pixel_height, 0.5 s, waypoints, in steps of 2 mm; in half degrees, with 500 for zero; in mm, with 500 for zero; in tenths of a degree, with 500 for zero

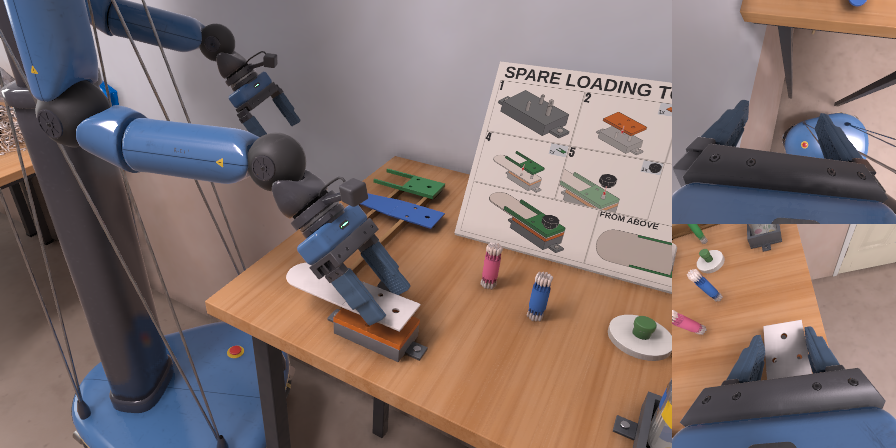R 57 447 532, 61 68 -40, -55 0 -84, 57. L -130 453 1113, 55 82 -16, -51 18 -84, 94. Base. Camera 1367, -1 53 85, 100 1 0

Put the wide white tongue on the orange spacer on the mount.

R384306453500500500485 L279130457 B500500500
